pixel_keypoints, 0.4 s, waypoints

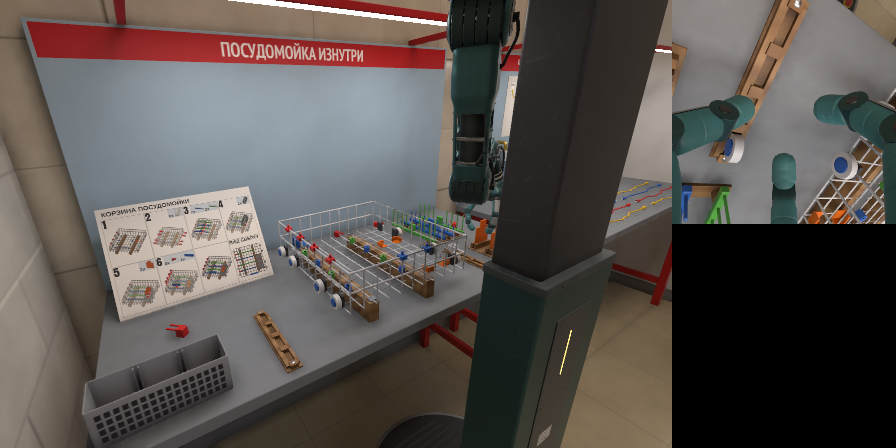R 470 13 1035, -20 98 5, -84 -15 -52, 48, tips 0 -32 152, 28 16 152, -28 16 153. Base. Camera 505, -4 -94 -34

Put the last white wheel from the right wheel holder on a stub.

R654450499652507496640503501t500500500i500500500m500500500 B585500500
